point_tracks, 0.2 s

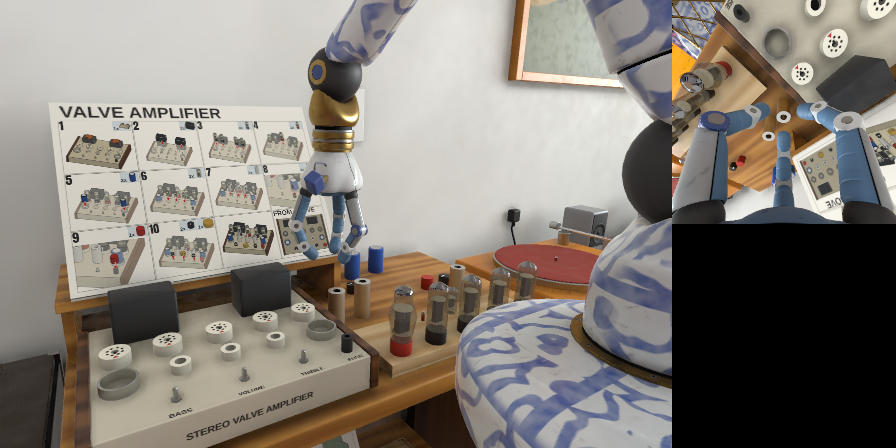R -9 39 643, -3 97 25, -72 -19 67, 36, tips 0 -27 146, 22 13 146, -22 12 146. Base. Camera 1151, 1 -97 -25
0: (331.3, 169.5, 0.613)
1: (342.5, 253.2, 0.624)
2: (316.2, 244.4, 0.661)
3: (0.000, -0.027, 0.146)
4: (0.022, 0.013, 0.146)
5: (-0.022, 0.012, 0.146)
base: (0.000, 0.000, 0.000)

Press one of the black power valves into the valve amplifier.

0: (347.7, 169.1, 0.608)
1: (353.6, 255.1, 0.611)
2: (337.7, 243.3, 0.665)
3: (0.000, -0.028, 0.147)
4: (0.024, 0.014, 0.147)
5: (-0.025, 0.014, 0.147)
